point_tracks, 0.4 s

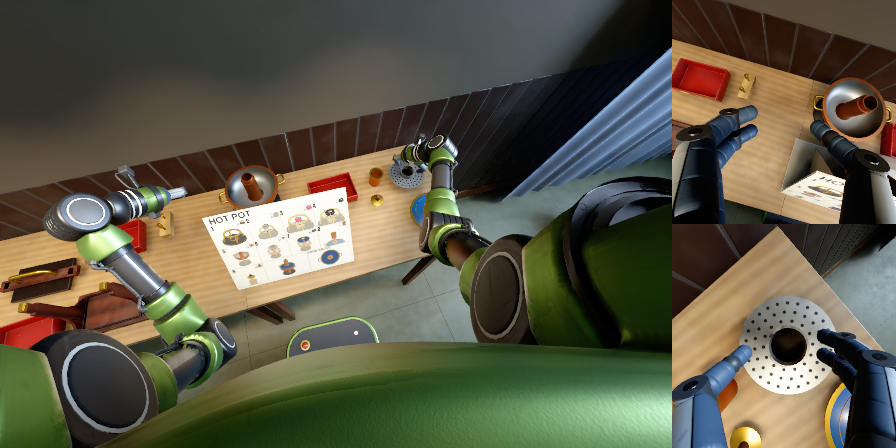R 295 -238 1042, 13 8 99, 95 28 -14, 71, tips 0 -45 145, 12 44 146, -12 44 146. L -453 -62 682, -27 -9 96, 88 -43 21, 58, tips 0 38 146, 12 -37 147, -12 -37 147. Base. Camera 907, 0 -44 -90
0: (412.8, 154.3, 0.923)
1: (396.6, 161.6, 1.049)
2: (418.8, 167.2, 1.036)
3: (0.000, -0.045, 0.145)
4: (0.012, 0.044, 0.146)
5: (-0.012, 0.044, 0.146)
10: (144.8, 200.1, 0.567)
11: (179.5, 193.9, 0.690)
12: (149.7, 205.8, 0.674)
13: (0.000, 0.038, 0.146)
14: (0.012, -0.037, 0.147)
15: (-0.012, -0.037, 0.147)
base: (0.000, 0.000, 0.000)

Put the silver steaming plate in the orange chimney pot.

0: (411.7, 158.9, 0.943)
1: (395.8, 165.5, 1.068)
2: (417.9, 171.2, 1.055)
10: (144.8, 200.1, 0.567)
11: (179.5, 193.9, 0.690)
12: (149.8, 205.8, 0.675)
13: (0.000, 0.038, 0.145)
